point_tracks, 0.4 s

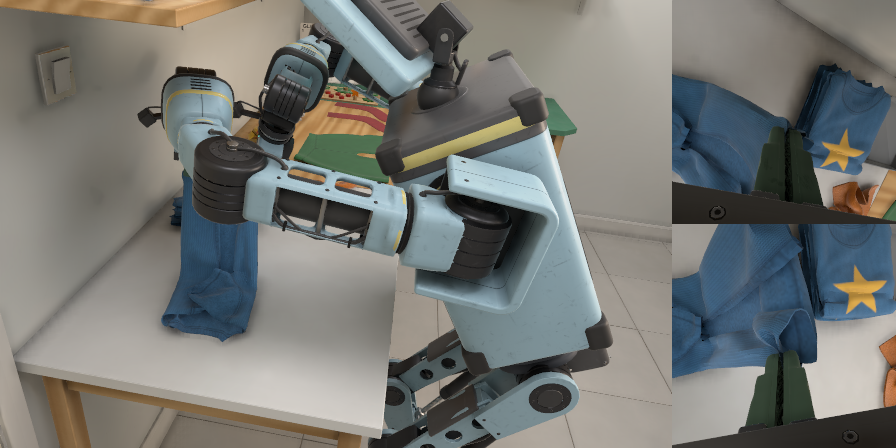R -166 -103 1098, -37 59 71, 3 -76 65, 2. L -305 -114 1092, -26 63 74, 2 -76 65, 2. Base. Camera 691, 9 -87 -49
0: (272.4, 132.7, 1.012)
1: (255.5, 177.5, 1.091)
2: (256.8, 170.1, 1.105)
10: (191.8, 124.3, 1.003)
11: (189.7, 164.7, 1.099)
12: (187.6, 172.0, 1.084)
base: (0.000, 0.000, 0.000)

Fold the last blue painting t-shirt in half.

0: (268.9, 153.9, 0.992)
1: (252.0, 196.5, 1.073)
2: (253.2, 189.3, 1.086)
10: (186.0, 146.6, 0.982)
11: (185.5, 183.6, 1.081)
12: (183.5, 191.1, 1.068)
